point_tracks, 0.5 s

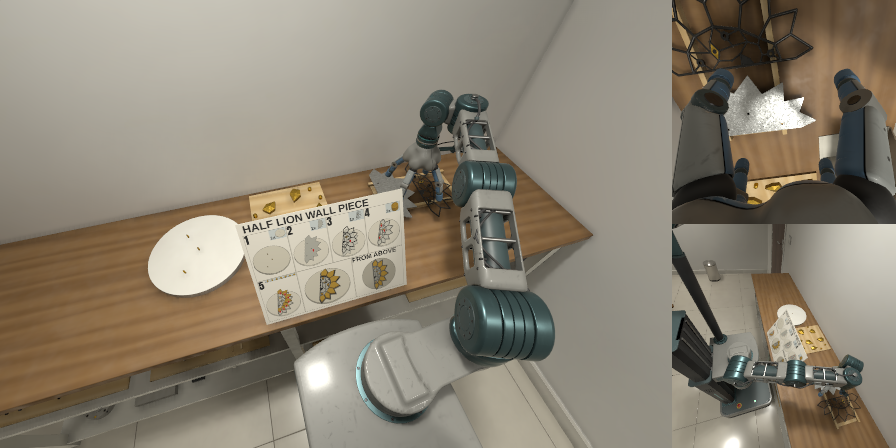R 256 -131 877, 0 63 78, -62 61 -49, 160, tips 0 -93 158, 93 0 158, 0 93 158, -93 0 158. Base. Camera 746, 0 -62 -79
0: (421.6, 153.4, 0.783)
1: (424.5, 169.5, 0.921)
2: (398.6, 198.8, 0.832)
3: (0.000, -0.093, 0.158)
4: (0.093, 0.000, 0.158)
5: (0.000, 0.093, 0.158)
6: (-0.093, 0.000, 0.158)
base: (0.000, 0.000, 0.000)

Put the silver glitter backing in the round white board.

0: (406.9, 160.8, 0.849)
1: (409.4, 173.1, 0.991)
2: (389.2, 203.6, 0.897)
